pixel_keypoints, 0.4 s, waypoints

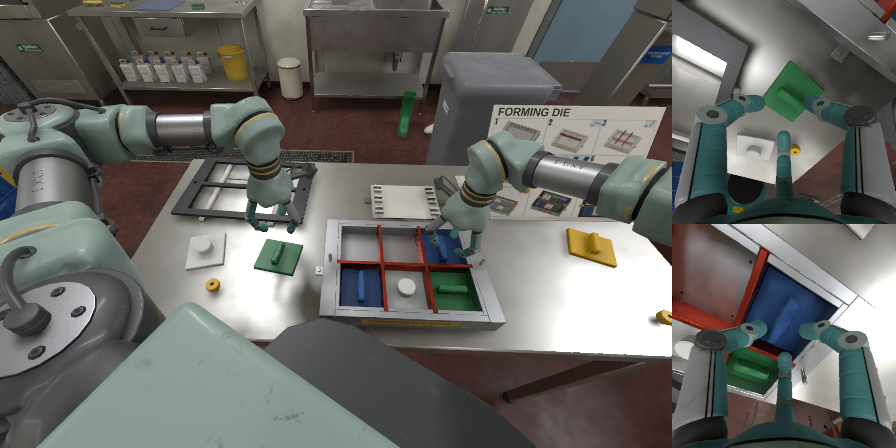R 269 43 639, 0 64 77, 100 4 -3, 41, tips 0 -31 146, 23 15 145, -23 15 145. L -132 -5 624, 0 64 77, 83 43 -37, 51, tips 0 34 146, 29 -17 146, -29 -17 146. Base. Head 31 50. Camera 591, 0 -64 -77

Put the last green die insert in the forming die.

R708531211652586258689588257t500499500i504501502m495501502 L425476546450531552422523526t500500500i500500500m500500500 B500500500 E499500
